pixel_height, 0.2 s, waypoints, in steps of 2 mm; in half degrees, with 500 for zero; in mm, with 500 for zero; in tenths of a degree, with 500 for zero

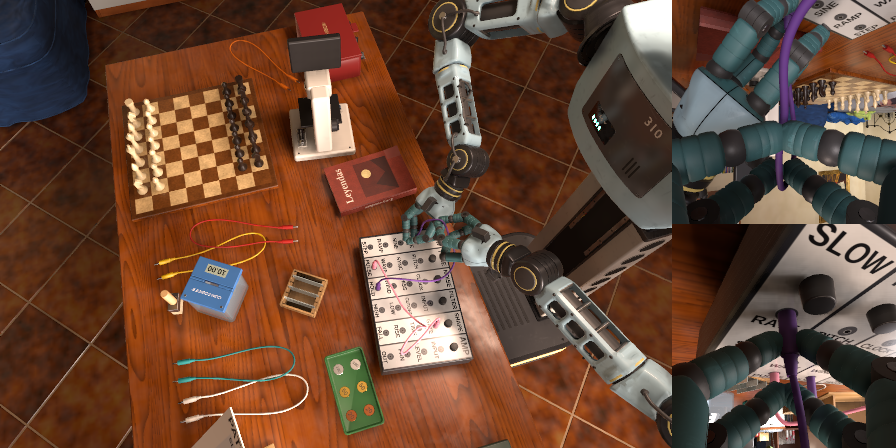R 156 1028 463, -46 77 -44, 63 -6 -77, 4, tips 18 -7 129, 19 13 130, -19 5 130, -19 -4 130. L 205 922 432, -60 50 63, -72 0 -69, 0, tips 19 4 110, 19 -6 110, -19 -7 129, -19 6 129. Base. Camera 1874, -2 90 44, 100 2 0

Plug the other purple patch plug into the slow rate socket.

R411236424500500500496t501524485i500462474m500463469r500537468 L442228476t500486487i500521478m500504499r500496499
